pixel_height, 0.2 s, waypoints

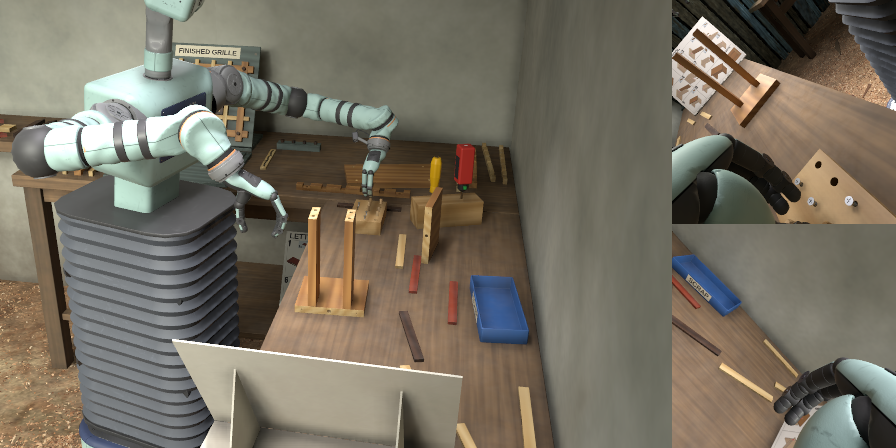R -124 570 1243, 0 100 0, 99 0 -15, 45, tips 13 10 104, 18 68 106, 4 68 105. L 105 796 1993, 0 100 -2, 24 2 97, 17, tips 13 -25 105, 18 -54 105, 4 -54 105. Base. Camera 893, 1 41 91, 100 -2 0

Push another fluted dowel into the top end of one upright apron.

R259227323500500500499i500500500m500500500 L368192091t500500500i500500500m500500500 B500500500
